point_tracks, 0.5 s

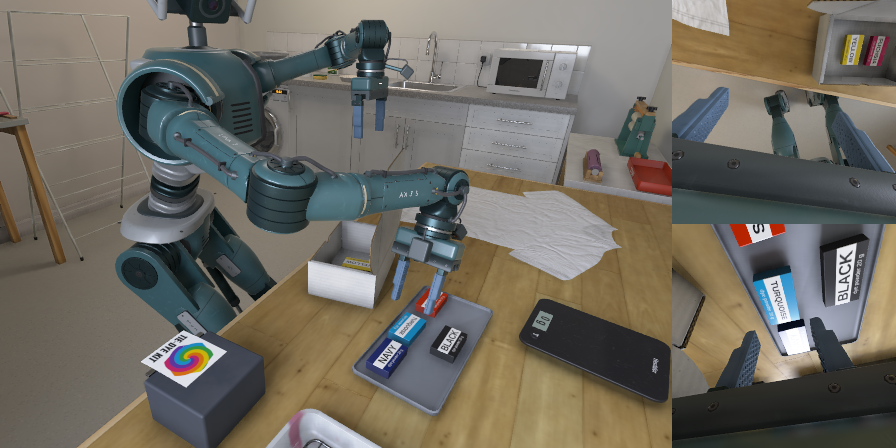R 136 135 713, -24 96 15, 80 28 -53, 54. L 82 -231 980, 0 92 38, -49 33 -80, 110. Base. Camera 506, 3 -90 -44
0: (430.5, 234.3, 0.696)
1: (393.6, 291.1, 0.733)
2: (431.2, 307.0, 0.694)
10: (369.8, 76.0, 0.935)
11: (356.5, 132.4, 0.928)
12: (379.1, 124.7, 1.033)
base: (0.000, 0.000, 0.000)

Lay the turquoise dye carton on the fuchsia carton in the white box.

0: (427.6, 255.5, 0.716)
1: (391.7, 309.7, 0.754)
2: (428.1, 326.2, 0.715)
10: (369.8, 76.0, 0.935)
11: (356.4, 132.4, 0.928)
12: (379.1, 124.7, 1.033)
